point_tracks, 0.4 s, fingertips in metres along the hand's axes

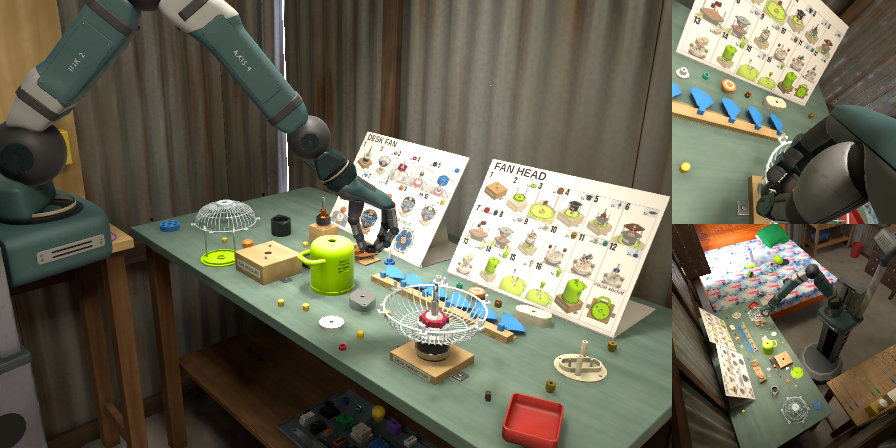R 67 36 1137, 1 94 34, 99 -5 10, 13, tips 15 31 125, 21 58 126, 4 59 126. Base. Camera 615, 0 -94 -33
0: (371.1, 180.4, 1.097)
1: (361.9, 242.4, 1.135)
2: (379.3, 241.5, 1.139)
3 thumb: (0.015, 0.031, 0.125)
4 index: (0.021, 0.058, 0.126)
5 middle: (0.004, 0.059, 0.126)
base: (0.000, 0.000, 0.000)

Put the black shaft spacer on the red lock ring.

0: (421.2, 193.8, 1.037)
1: (413.8, 258.4, 1.078)
2: (425.2, 258.2, 1.077)
3 thumb: (0.016, 0.043, 0.122)
4 index: (0.020, 0.052, 0.123)
5 middle: (0.004, 0.054, 0.124)
